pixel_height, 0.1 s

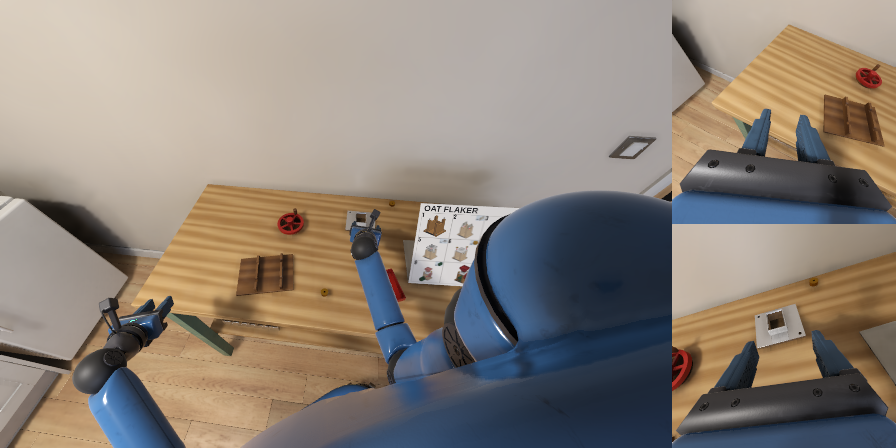R 111 744 585, 13 58 81, 98 5 -19, 75. L -478 678 269, -16 58 80, 98 0 20, 37. Base. Camera 864, 0 78 63, 100 0 0

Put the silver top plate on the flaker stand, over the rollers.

R362221096500495498500 L159303185 B500500500
